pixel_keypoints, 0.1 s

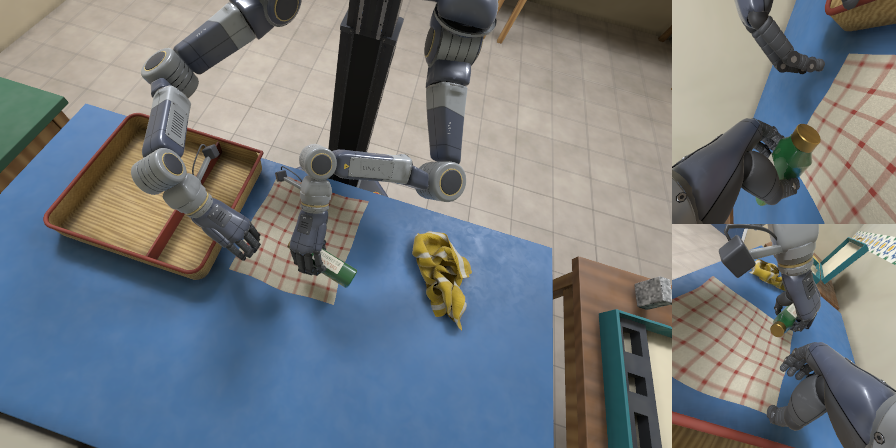R -226 32 759, -9 44 89, 91 41 -11, 54, tips 15 12 124, 21 81 125, 4 81 125, -12 82 122, -27 84 109. L -49 80 775, 28 61 74, 50 -75 43, 40, tips 15 -18 124, 22 -72 125, 4 -73 126, -12 -73 122, -27 -68 110. Base. Camera 817, 9 -44 -89

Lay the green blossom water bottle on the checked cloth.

R394490499391516499418534500t500500500i500500500m500500500r500500500l500500500 L453491511477522510470545518t500469492i499516496m500510497r500504499l500500500 B500500500
